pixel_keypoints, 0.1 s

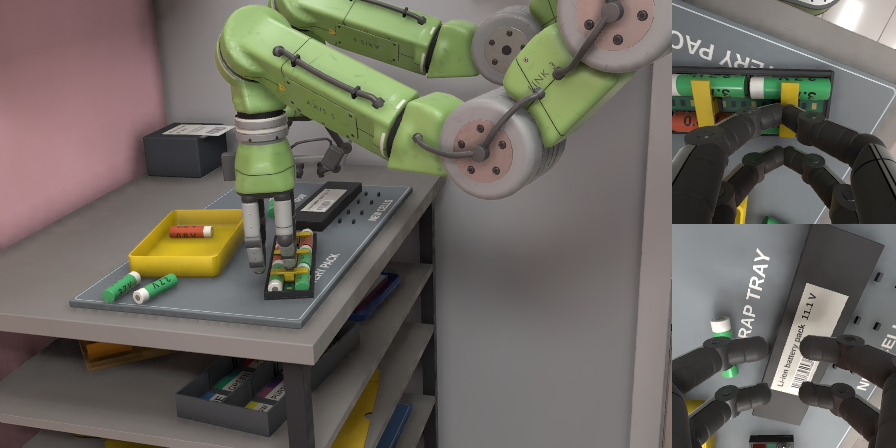R -39 -74 1344, 5 95 32, 100 -5 -1, 19, tips 19 -17 130, 18 18 130, -18 18 131, -18 -17 130. L -74 43 1063, 6 94 32, 0 32 -95, 0, tips 19 3 144, 18 -6 146, -18 -5 147, -18 5 147. Base. Camera 425, -5 -95 -32

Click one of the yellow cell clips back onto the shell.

R468309501t500500500i500500500m500501500r500500500 L429398498436549496438538500t500476485i500537474m500538473r500463473 B500500500
